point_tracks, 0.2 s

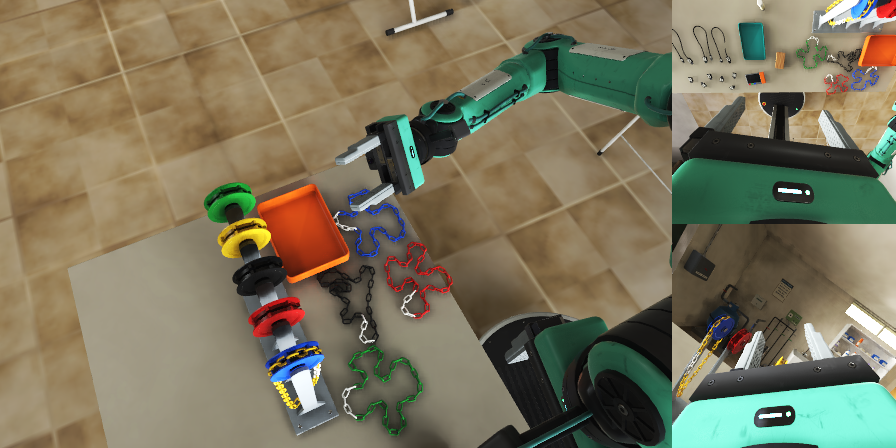R 24 -59 725, -68 46 -57, -31 -89 -35, 60. L 186 174 456, 1 46 89, -23 -86 45, 110. Camera 1079, -1 -46 -89
0: (404.3, 148.4, 0.793)
1: (360.5, 206.3, 0.739)
2: (343.8, 154.1, 0.711)
10: (608.1, 397.4, 0.350)
11: (516.4, 348.2, 0.486)
12: (578.1, 501.0, 0.427)

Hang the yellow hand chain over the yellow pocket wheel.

0: (405.7, 170.2, 0.803)
1: (357.1, 224.1, 0.750)
2: (339.3, 175.2, 0.734)
10: (608.1, 397.4, 0.350)
11: (516.4, 348.1, 0.486)
12: (578.0, 500.9, 0.427)
